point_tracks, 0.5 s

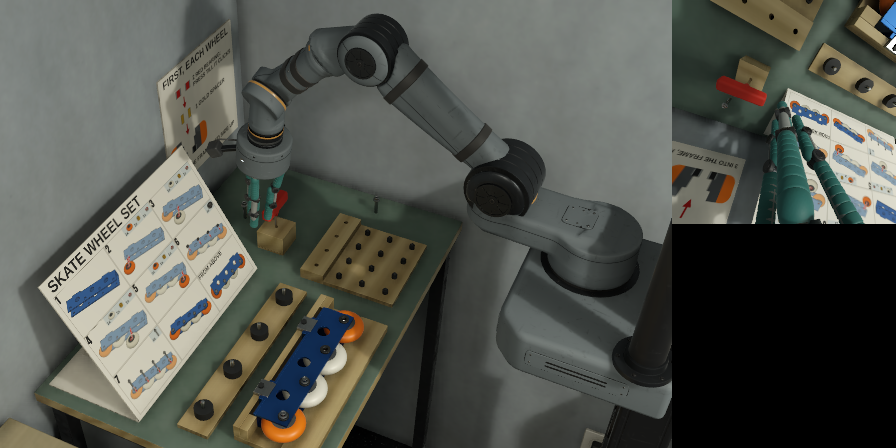R -151 -19 1785, -12 69 72, 67 59 -45, 24. Base. Camera 1304, 1 -75 -66
0: (261.1, 167.8, 1.699)
1: (249.8, 206.4, 1.795)
2: (264.2, 219.6, 1.775)
base: (0.000, 0.000, 0.000)

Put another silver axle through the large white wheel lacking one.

0: (250.7, 140.4, 1.793)
1: (236.8, 176.8, 1.889)
2: (251.6, 189.1, 1.874)
